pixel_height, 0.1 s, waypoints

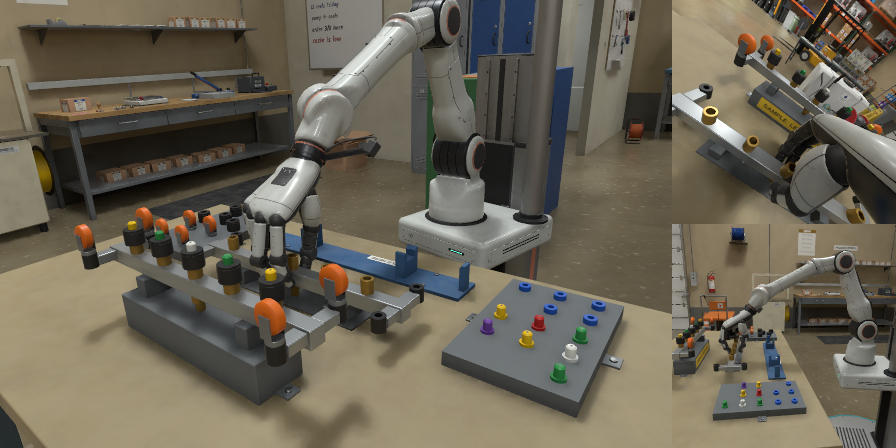R -91 350 753, 0 100 0, -63 0 -78, 30, tips 21 39 176, 34 90 178, 9 92 178, -14 57 94, -30 56 84. Base. Camera 402, -2 33 94, 100 5 0

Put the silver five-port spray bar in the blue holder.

R292270053500500499489t500505500i500494500m500493500r500500500l500500500 B500500500
